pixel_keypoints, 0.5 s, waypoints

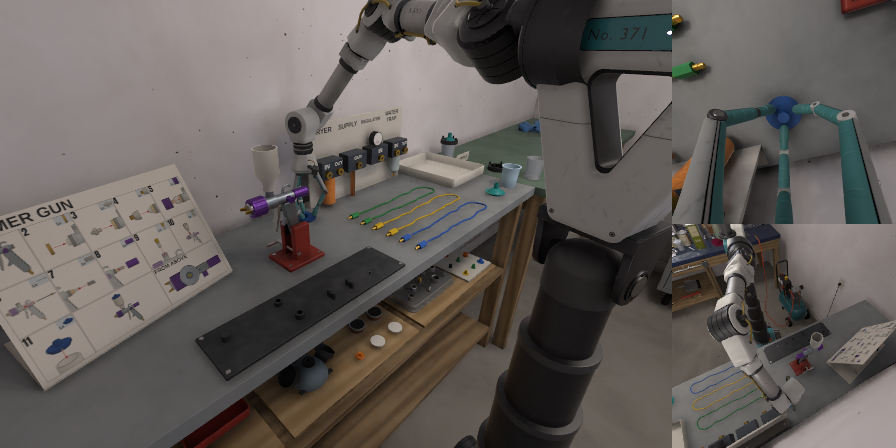R -96 -37 1170, 1 89 46, -100 0 4, 31, tips 0 -22 200, 19 11 199, -19 11 199. Base. Camera 530, -2 -89 -46

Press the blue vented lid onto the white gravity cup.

R468430500476482501463482500t500506500i496498500m504497500 B500500500
